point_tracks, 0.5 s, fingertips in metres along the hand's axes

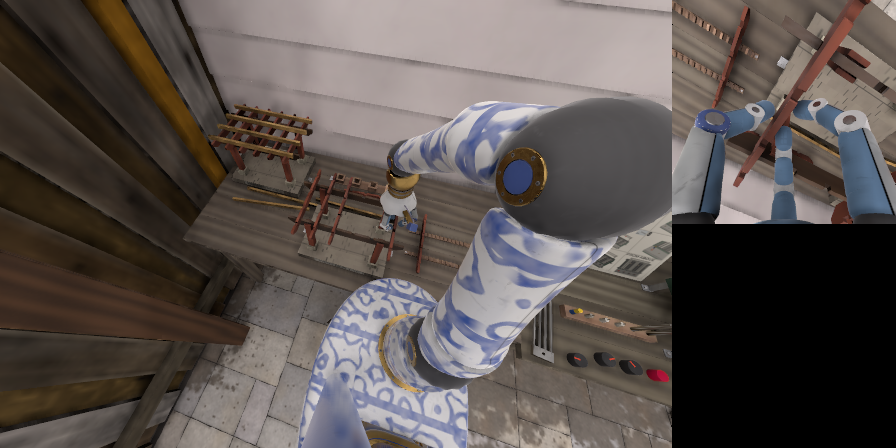R 175 -7 687, 12 51 85, -95 -20 25, 22, tips 0 -19 147, 16 9 147, -17 9 147. Base. Camera 824, 0 -49 -87
0: (397.8, 196.2, 0.585)
1: (400.5, 222.0, 0.682)
2: (386.3, 219.3, 0.693)
3 thumb: (0.000, -0.019, 0.147)
4 index: (0.016, 0.009, 0.147)
5 middle: (-0.017, 0.009, 0.147)
base: (0.000, 0.000, 0.000)

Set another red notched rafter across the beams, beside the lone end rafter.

0: (403.0, 190.1, 0.567)
1: (405.3, 217.6, 0.664)
2: (390.1, 214.8, 0.675)
4 index: (0.018, 0.010, 0.147)
5 middle: (-0.017, 0.010, 0.147)
